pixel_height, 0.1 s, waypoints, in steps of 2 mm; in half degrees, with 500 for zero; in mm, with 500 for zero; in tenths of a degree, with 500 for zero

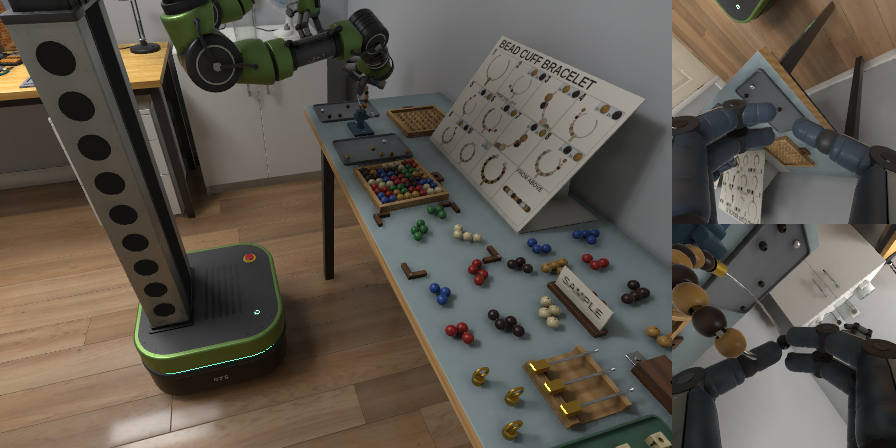R 67 366 1091, -28 53 80, -86 -51 4, 2, tips 0 -10 129, 12 10 131, -12 7 130. L -73 346 1361, 13 87 -48, 52 35 77, 13, tips 0 15 130, 12 -15 131, -12 -14 131. Base. Camera 1308, 0 63 77, 100 0 0

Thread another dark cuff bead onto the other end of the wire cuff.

R359077471498500500498t500500500i500497499m500500500 L312043480500500500499t500500500i500500500m500501499 B501500500
